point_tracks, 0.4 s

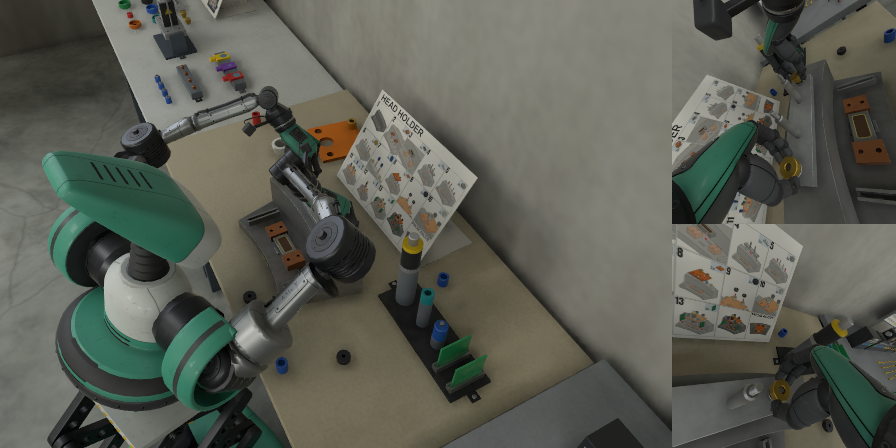R 1 9 1353, 2 67 74, 98 12 -13, 26, tips 14 28 124, 25 68 125, 6 70 126, -10 42 56, -22 41 51. L -89 -131 1479, 1 68 74, -82 -42 40, 27, tips 17 -25 125, 24 -67 125, 7 -67 125, -10 -42 56, -22 -41 51. Base. Camera 1168, -1 -67 -74
0: (334.7, 191.5, 1.265)
1: (326.2, 225.6, 1.356)
2: (344.8, 227.9, 1.350)
3: (0.014, 0.028, 0.124)
4: (0.025, 0.068, 0.125)
5: (0.006, 0.070, 0.126)
6: (-0.010, 0.042, 0.056)
7: (-0.022, 0.041, 0.051)
10: (298.7, 138.4, 1.391)
11: (294.5, 170.6, 1.488)
12: (308.4, 177.3, 1.470)
13: (0.017, -0.025, 0.125)
14: (0.024, -0.067, 0.125)
15: (0.007, -0.067, 0.125)
16: (-0.010, -0.042, 0.056)
17: (-0.022, -0.041, 0.051)
base: (0.000, 0.000, 0.000)

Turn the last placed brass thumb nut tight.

0: (335.0, 192.0, 1.263)
1: (326.7, 232.2, 1.342)
2: (344.5, 222.4, 1.362)
3: (0.013, 0.023, 0.124)
4: (0.025, 0.072, 0.125)
5: (0.006, 0.073, 0.125)
6: (-0.010, 0.042, 0.057)
7: (-0.022, 0.041, 0.052)
10: (298.6, 138.5, 1.390)
11: (291.4, 175.4, 1.475)
12: (311.5, 172.6, 1.481)
13: (0.017, -0.021, 0.125)
14: (0.024, -0.071, 0.125)
15: (0.007, -0.071, 0.125)
16: (-0.011, -0.042, 0.056)
17: (-0.021, -0.041, 0.051)
